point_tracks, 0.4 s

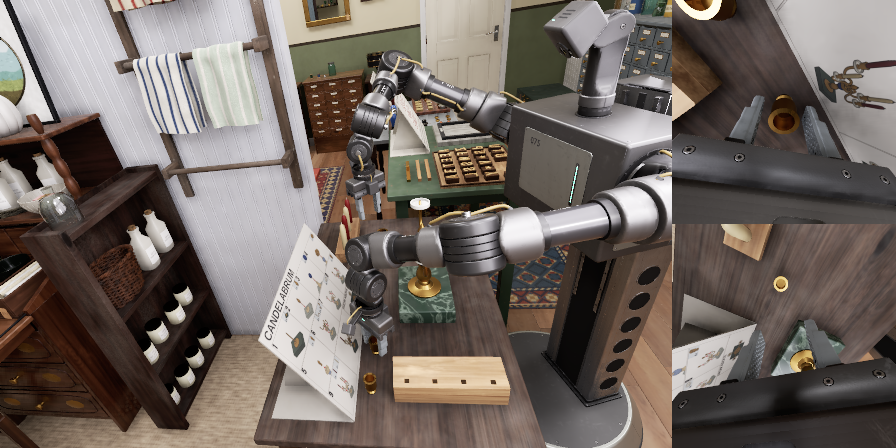R 104 -38 1117, 17 84 51, 84 -39 37, 49. L 100 308 930, 15 85 51, -60 -33 73, 47. Base. Camera 780, -15 -85 -51
0: (363.4, 175.4, 1.056)
1: (359.5, 215.1, 1.105)
2: (377.5, 206.6, 1.130)
10: (369.1, 309.0, 0.869)
11: (365.5, 335.8, 0.954)
12: (383.1, 350.6, 0.905)
base: (0.000, 0.000, 0.000)

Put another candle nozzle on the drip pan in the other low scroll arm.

0: (363.5, 175.4, 1.057)
1: (359.6, 215.1, 1.105)
2: (377.5, 206.6, 1.130)
10: (369.1, 308.6, 0.868)
11: (369.1, 338.6, 0.943)
12: (378.8, 346.8, 0.916)
